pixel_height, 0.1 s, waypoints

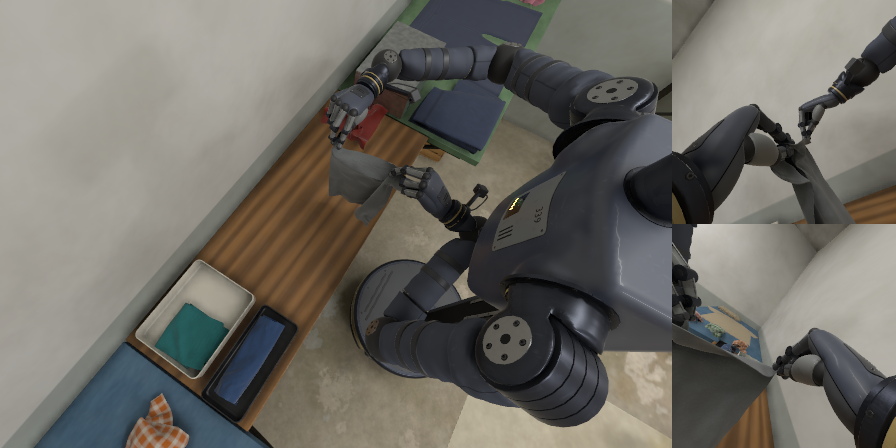R 42 583 448, -42 71 -57, -42 -71 -57, 0, tips 14 47 124, 24 50 125, 4 44 124, -10 43 56, -22 42 51. L 176 585 365, -79 37 48, 32 93 -19, 0, tips 15 -39 125, 22 -49 125, 8 -50 126, -11 -43 56, -22 -42 51. Base. Camera 876, 6 92 38, 100 -7 0

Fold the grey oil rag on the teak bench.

R336141292t504522490i496488495m501493496r500500500l500500500 L395174291t503474489i497513495m496512493r500500500l500500500 B500500501
